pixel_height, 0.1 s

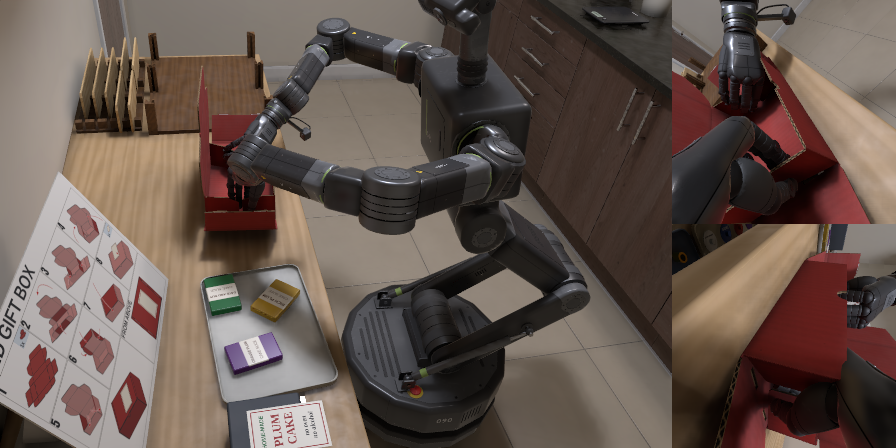R -196 833 1232, -79 60 -10, 12 0 -99, 0, tips 16 40 123, 22 52 126, 4 51 124, -13 49 121, -28 48 109. L -131 821 1048, -9 100 -1, 12 0 -99, 2, tips 14 -36 124, 22 -51 126, 5 -54 126, -12 -46 121, -27 -49 109. Base. Camera 853, 5 63 77, 100 -7 0

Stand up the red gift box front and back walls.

R233166011500500502500t503531484i497480491m500495496r500498499l501499500 L249192075499500504503t500502500i500498500m500497500r500496500l500496500 B500500500
